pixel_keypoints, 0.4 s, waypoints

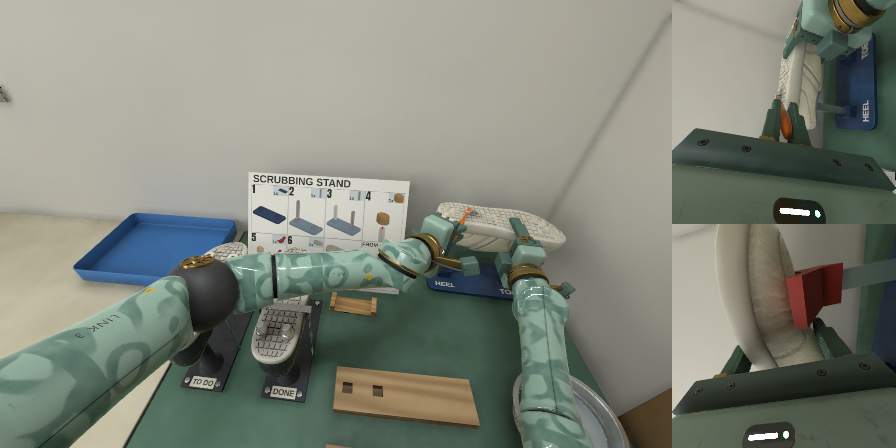R 418 30 682, 20 -61 76, 2 78 62, 77. L 254 17 588, 74 -24 62, -12 87 48, 10. Base. Head 8 39. Camera 1429, 0 -78 -63

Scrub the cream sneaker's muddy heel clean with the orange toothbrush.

R685573500677496503664537497 L585551460616531463619519472 B500500500
